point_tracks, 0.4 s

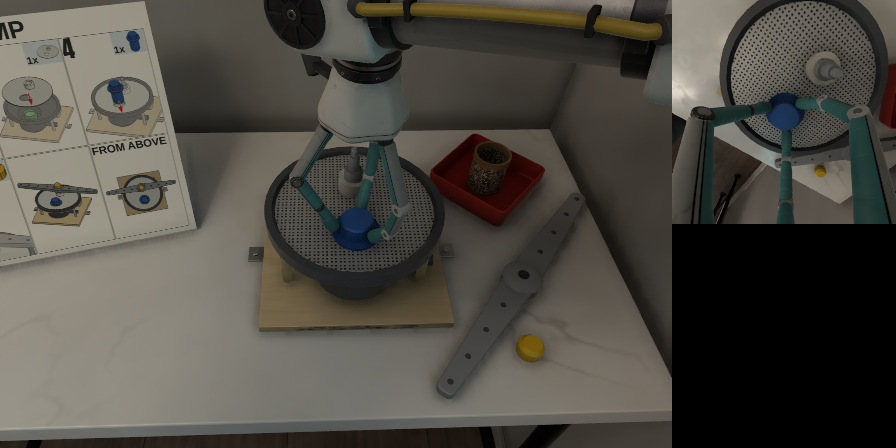R 23 -3 596, -2 66 75, 99 -10 11, 41, tips 0 -26 199, 26 10 200, -21 17 199. Base. Camera 560, 1 -66 -75
0: (360.4, 139.6, 0.506)
1: (329.4, 222.7, 0.593)
2: (380.4, 217.7, 0.599)
3: (0.000, -0.026, 0.199)
4: (0.026, 0.010, 0.200)
5: (-0.021, 0.017, 0.199)
base: (0.000, 0.000, 0.000)

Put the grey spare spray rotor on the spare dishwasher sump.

0: (374.4, 71.1, 0.448)
1: (319.0, 179.2, 0.530)
2: (413.0, 163.9, 0.547)
3: (0.000, -0.048, 0.199)
4: (0.042, 0.024, 0.200)
5: (-0.042, 0.024, 0.199)
